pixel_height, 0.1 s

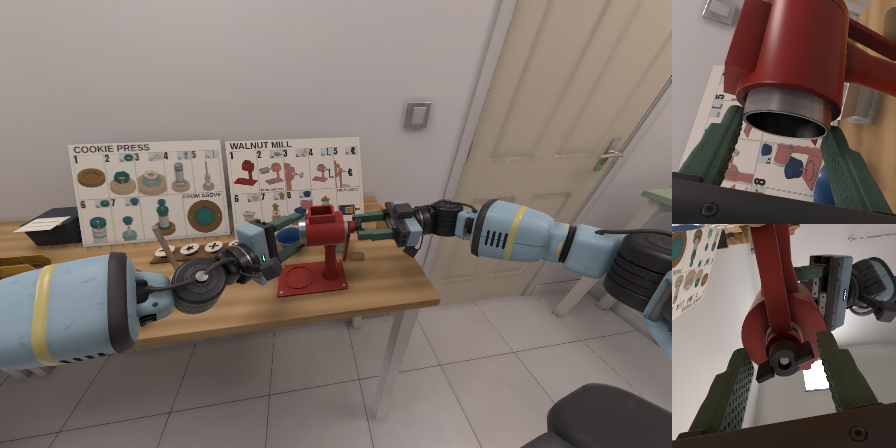R 55 287 421, -99 1 -15, 15 12 -98, 48. L -86 284 399, 59 8 81, 3 99 -12, 58. Base. Camera 433, 0 55 83, 100 0 0

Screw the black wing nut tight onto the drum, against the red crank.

R360225147553500508500 L297230149500501500490 B500500500
